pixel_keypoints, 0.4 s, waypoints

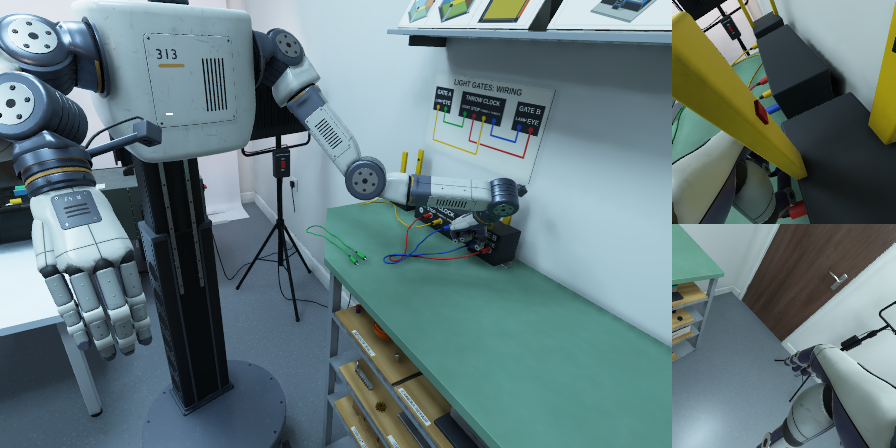R -242 95 424, -4 89 45, 67 36 -65, 96, tips 15 -12 123, 21 106 124, 4 106 125, -13 107 122, -28 104 102. L 377 67 1063, 18 86 48, 55 32 -77, 0, tips 17 -37 105, 19 -59 108, 7 -45 63, -10 -43 56, -22 -42 51. Base. Camera 546, 5 -89 -45

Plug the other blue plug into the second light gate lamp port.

R261479501273588501303666501 L636477505639534506632531505t504482490i503518488m500500500r500500500l500500500 B500500500
